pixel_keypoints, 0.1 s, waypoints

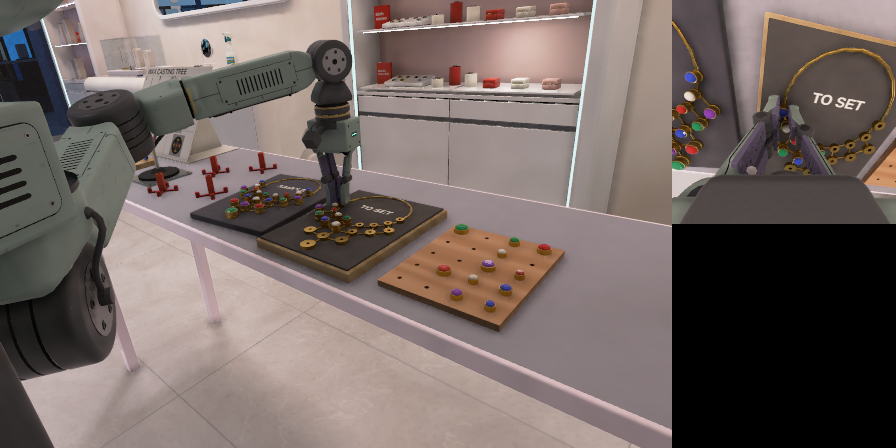R 7 -57 868, 9 91 41, 84 15 -52, 10. Base. Camera 346, -9 -91 -40

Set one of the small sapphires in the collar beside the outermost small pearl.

R497363499494453502511456496 B500500500
